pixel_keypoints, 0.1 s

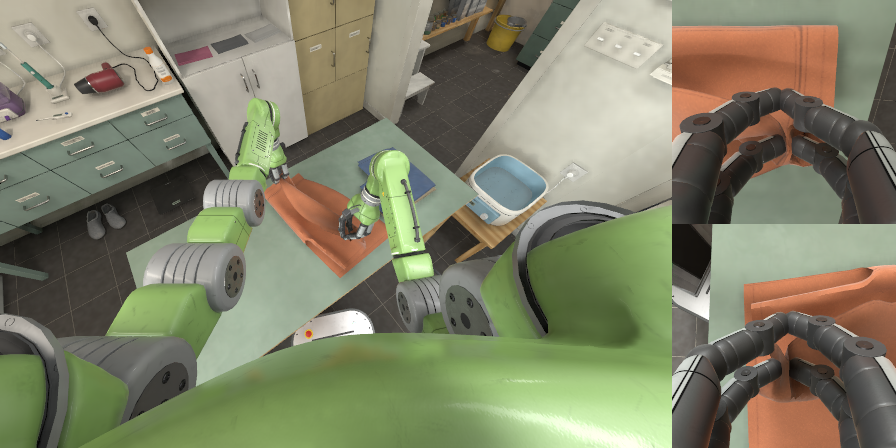R 42 31 704, -33 65 68, -64 -69 35, 0, tips 18 -2 147, 18 7 148, -18 9 147, -18 -9 146. L -219 -176 842, -7 50 86, -63 -69 35, 0, tips 18 2 147, 18 -7 148, -18 -5 146, -18 12 146. Base. Head -12 63. Camera 802, 0 -45 -89

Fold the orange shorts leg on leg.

R535471544520514530515508530t500530480i500456466m500459471r500539472 L437393504440425506444433501t500471480i500542468m500538472r500462475 B500500500
